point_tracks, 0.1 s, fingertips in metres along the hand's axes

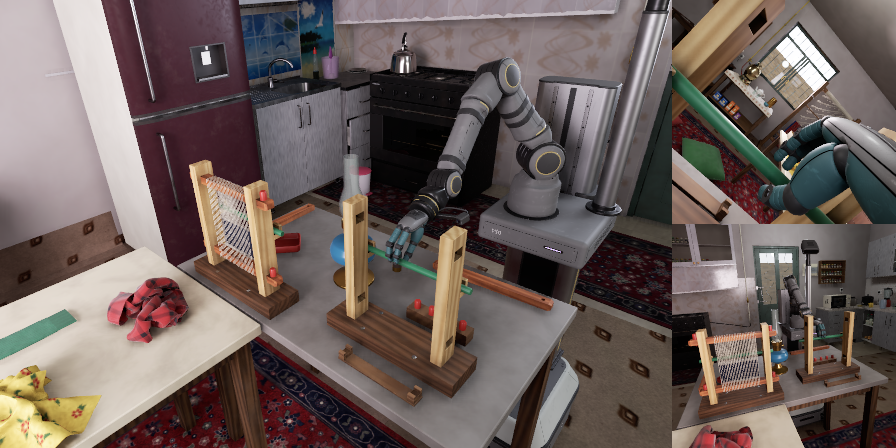R 137 75 963, -30 95 8, -62 -13 -78, 28, tips 13 19 104, 18 60 105, 4 60 105. Base. Camera 1532, -4 -88 -47
0: (416.7, 204.7, 0.953)
1: (404.5, 258.8, 0.982)
2: (393.1, 257.2, 0.944)
3 thumb: (0.013, 0.019, 0.104)
4 index: (0.018, 0.060, 0.105)
5 middle: (0.004, 0.060, 0.105)
base: (0.000, 0.000, 0.000)

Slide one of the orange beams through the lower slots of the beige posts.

0: (417.5, 202.8, 0.953)
1: (405.3, 257.0, 0.981)
2: (393.9, 255.4, 0.944)
